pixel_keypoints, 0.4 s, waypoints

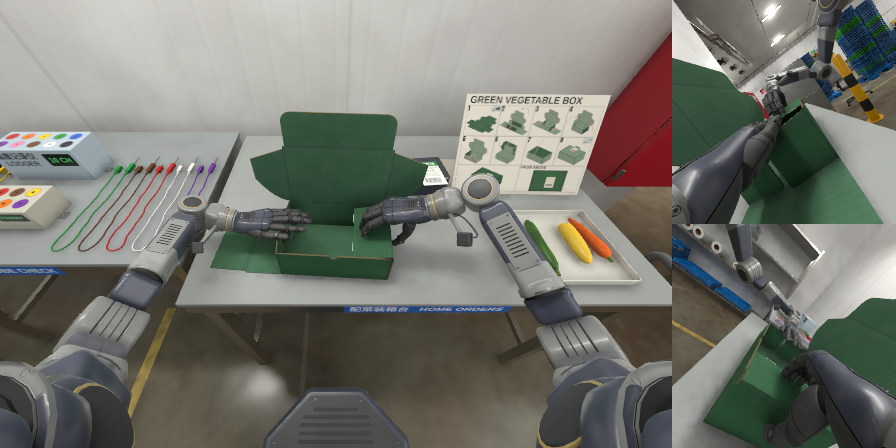R 111 32 630, -35 56 75, -93 -32 -19, 71, tips 15 4 124, 21 90 125, 4 90 125, -12 90 122, -28 91 108. L -143 54 691, 59 57 57, -80 40 44, 27, tips 50 -105 75, 26 -141 101, 4 -153 102, -17 -145 98, -39 -122 86. Base. Head 0 50. Camera 590, 0 -64 -77

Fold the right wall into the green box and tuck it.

R559475514556527506525517522t500505500i500496500m500499500r500492500l500493501 L415493514441536512455526509t499500501i500498497m500500500r500500499l497501499 B500500500 E500499
